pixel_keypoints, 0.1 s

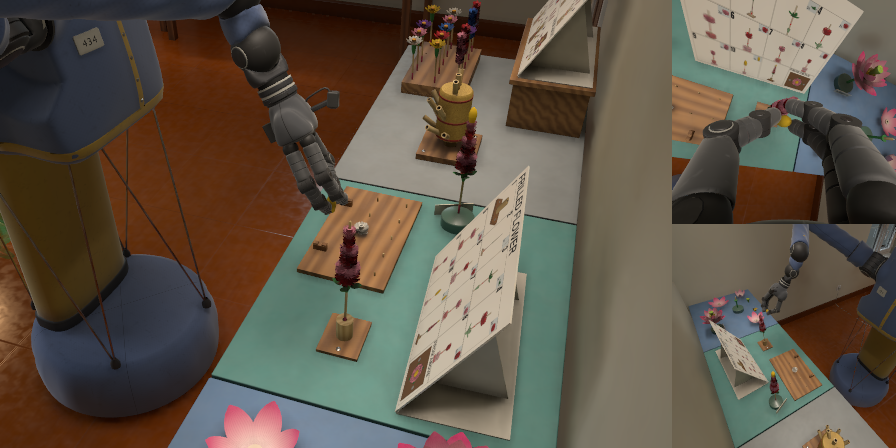R -6 -48 1148, 45 85 27, -13 36 -92, 7, tips 0 -15 176, 15 11 177, -15 17 178. Camera 981, 1 -79 -62

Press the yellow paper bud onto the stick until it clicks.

R462360478497455476495461481t500505498i500500500m500493498
